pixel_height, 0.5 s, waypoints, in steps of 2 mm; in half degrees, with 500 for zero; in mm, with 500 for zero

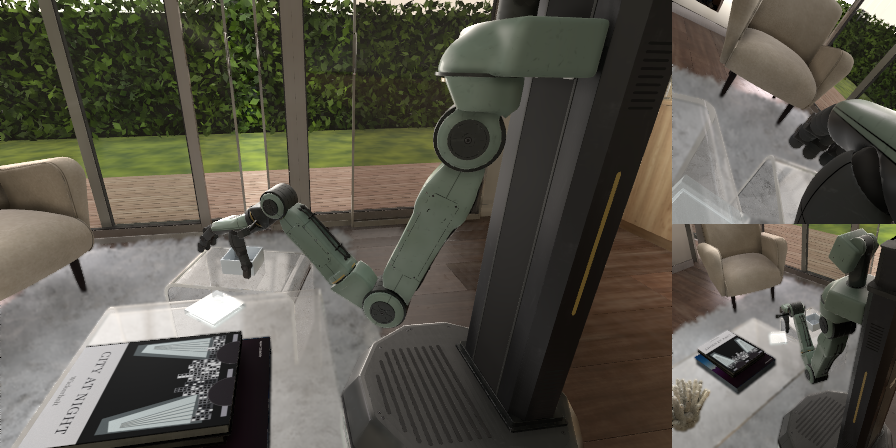R -304 484 875, -24 97 8, -84 -25 49, 115, tips 20 -23 142, 27 136 144, 5 135 144, -17 137 140. Camera 1003, 0 40 92, 100 1 0

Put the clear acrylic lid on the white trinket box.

R219272257489503502500t499500499i500500499m500501500r500500500
